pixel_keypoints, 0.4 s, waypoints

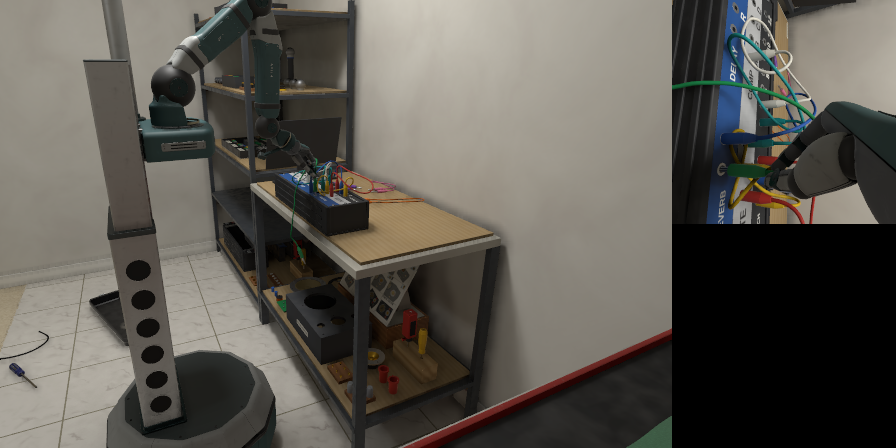R -76 -173 1533, 55 83 13, 35 -37 86, 0, tips 15 40 125, 16 57 127, 6 43 74. Base. Camera 1339, 0 -94 -35

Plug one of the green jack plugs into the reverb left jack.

R459387503476432502478430502t504533483i507465482m500500498 B500500500
